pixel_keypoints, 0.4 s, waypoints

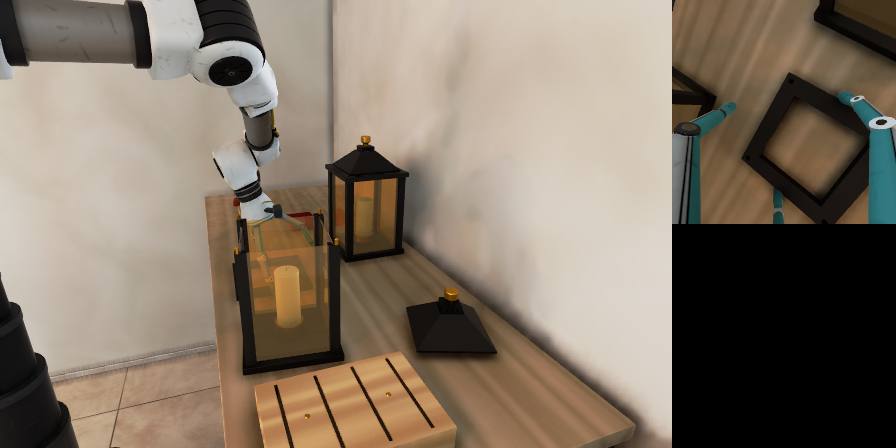R -124 108 983, 34 84 42, -90 42 -12, 175, tips 0 -88 200, 91 41 196, -92 41 196. Camera 1250, -1 -94 -35

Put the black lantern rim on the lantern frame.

R429505500483540500414590501t500498499i474508505m527508505
